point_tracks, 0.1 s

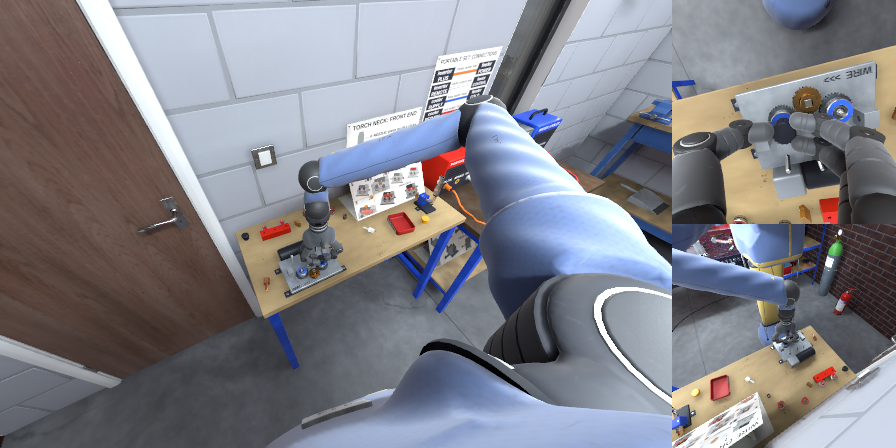R -55 133 905, 0 70 72, -98 15 -14, 19, tips 0 -23 159, 15 15 161, -15 20 161. Base. Camera 817, 0 -69 -72
0: (318.5, 237.7, 0.819)
1: (325.3, 257.9, 0.908)
2: (315.1, 259.6, 0.902)
3: (0.000, -0.023, 0.159)
4: (0.015, 0.015, 0.161)
5: (-0.015, 0.020, 0.161)
base: (0.000, 0.000, 0.000)

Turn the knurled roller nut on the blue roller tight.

0: (318.1, 237.1, 0.821)
1: (323.0, 258.2, 0.907)
2: (317.2, 257.7, 0.909)
3: (0.000, -0.007, 0.149)
4: (0.015, 0.001, 0.153)
5: (-0.015, 0.003, 0.153)
